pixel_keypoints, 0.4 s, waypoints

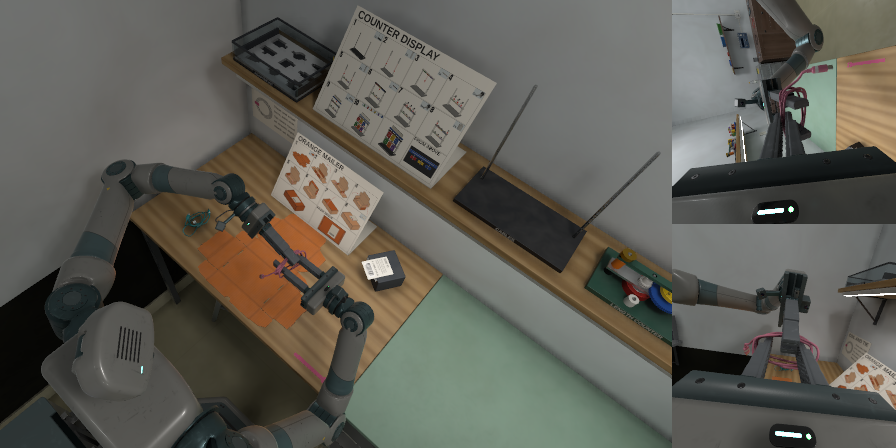R -142 96 1222, -77 -57 30, 63 -59 49, 41. L -116 97 1203, 67 74 4, -39 30 87, 6. Base. Camera 2308, 11 -56 -82

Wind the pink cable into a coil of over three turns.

R481589501 L427503500455554497458551503 B500500500
